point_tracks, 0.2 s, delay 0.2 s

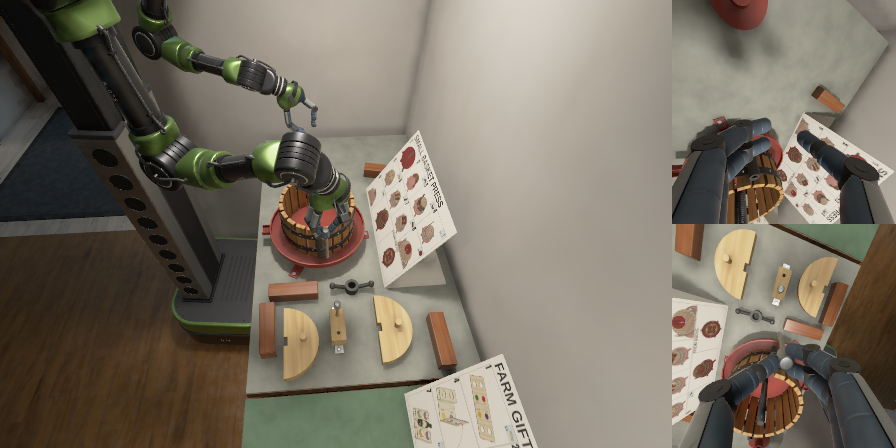R -22 13 807, -8 66 74, -88 30 -36, 4, tips 0 -12 143, 12 10 146, -12 9 146. L -98 -329 1180, 41 64 65, 87 -48 -7, 28, tips 0 23 145, 12 -22 146, -12 -22 146. Base. Camera 950, 1 -63 -78
0: (329.0, 190.5, 0.718)
1: (330.3, 227.0, 0.811)
2: (320.9, 230.3, 0.802)
3: (0.000, -0.012, 0.143)
4: (0.012, 0.010, 0.146)
5: (-0.012, 0.009, 0.146)
10: (288.4, 93.9, 1.102)
11: (312.1, 121.8, 1.178)
12: (299.8, 128.8, 1.182)
13: (0.000, 0.023, 0.145)
14: (0.012, -0.022, 0.146)
15: (-0.012, -0.022, 0.146)
base: (0.000, 0.000, 0.000)

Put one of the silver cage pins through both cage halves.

0: (321.7, 169.3, 0.772)
1: (322.3, 205.7, 0.866)
2: (314.4, 206.7, 0.861)
3: (0.000, 0.016, 0.127)
4: (0.012, -0.016, 0.131)
5: (-0.012, -0.015, 0.132)
10: (288.4, 94.0, 1.102)
11: (312.1, 121.8, 1.178)
12: (299.8, 128.9, 1.182)
13: (0.000, 0.022, 0.145)
